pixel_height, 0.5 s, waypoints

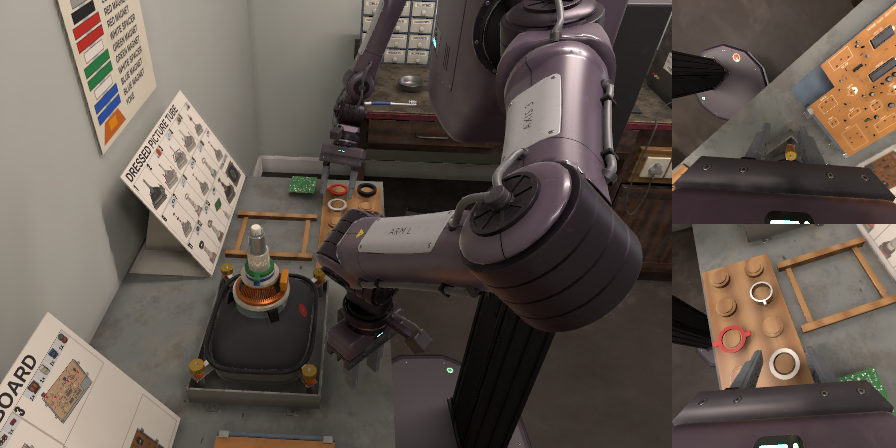R 18 772 1126, -16 84 -52, -96 0 29, 60. L 55 674 495, 0 100 0, -74 0 -67, 38. Base. Camera 834, 1 61 79, 100 -2 0

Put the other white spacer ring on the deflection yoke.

R337190060500502500500 L361370160500500500500 B500500500
